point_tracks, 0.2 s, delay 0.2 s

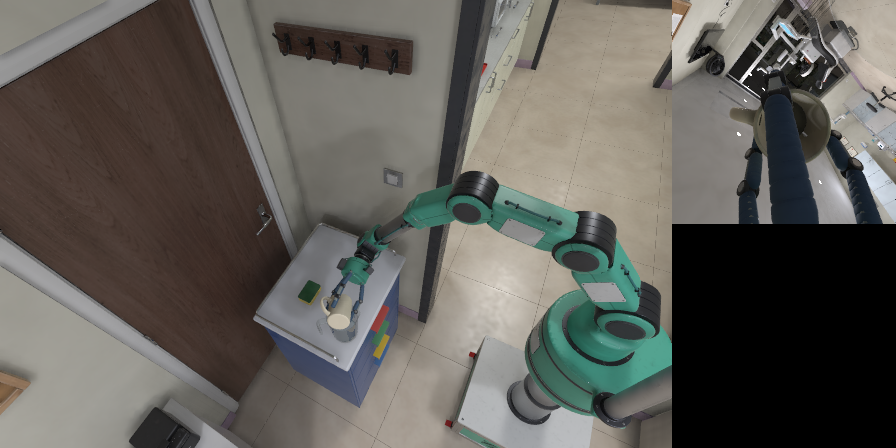R 3 300 1248, -43 76 -49, 20 61 77, 88. Camera 2333, -12 -62 -78
0: (350.2, 281.0, 1.307)
1: (332.8, 303.3, 1.207)
2: (338.9, 316.6, 1.290)

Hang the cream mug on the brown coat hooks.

0: (358.1, 259.7, 1.234)
1: (333.3, 281.1, 1.156)
2: (341.3, 294.0, 1.231)
